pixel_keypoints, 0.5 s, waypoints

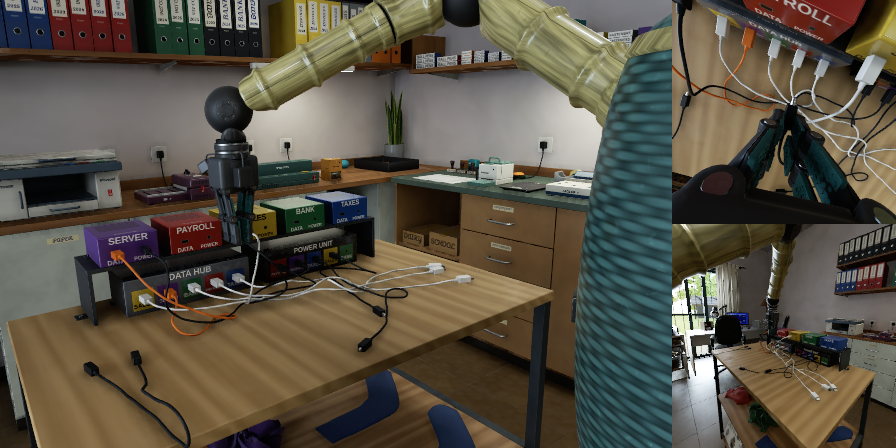R -189 17 985, 3 97 22, 76 -16 62, 12. Base. Camera 398, -2 -97 -23

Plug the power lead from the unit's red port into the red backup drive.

R379429546379518550389515541 B500500500
